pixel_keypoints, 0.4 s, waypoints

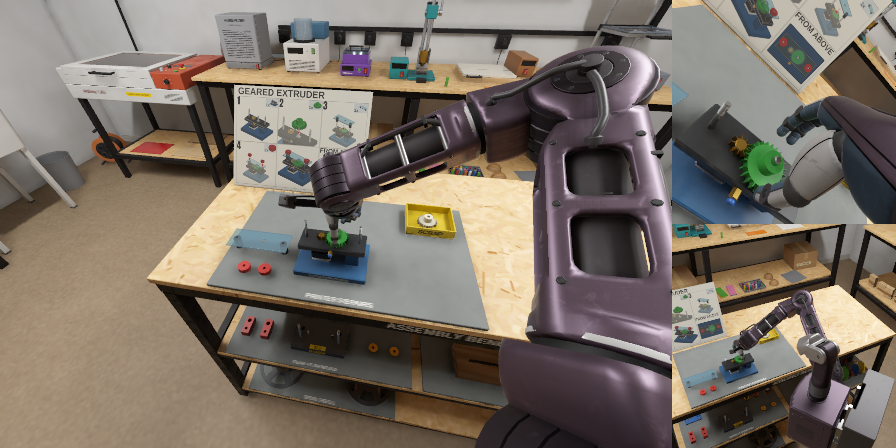R 3 11 556, 0 75 67, 16 -66 74, 54, tips 12 6 105, 20 73 106, 5 73 106, -8 34 55, -18 32 49. Base. Head -24 42. Camera 492, 0 -75 -67

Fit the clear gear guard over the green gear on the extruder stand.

R482389444481496436490453467t501490500i500509499m499509500r500500500l500500500 B500500500 E501500
